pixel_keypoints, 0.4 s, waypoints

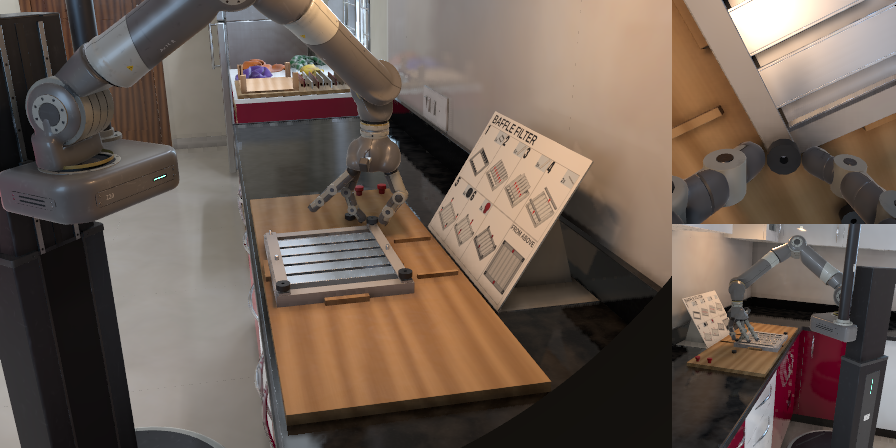R 79 -22 1494, -1 93 37, -95 -12 29, 27, tips 0 -26 175, 30 125 157, 0 24 178, -30 125 157. Base. Camera 586, -3 -93 -36

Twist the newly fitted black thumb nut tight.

R536404500540484502529483498t500503500i500500500m500494500r500500500 B500500500
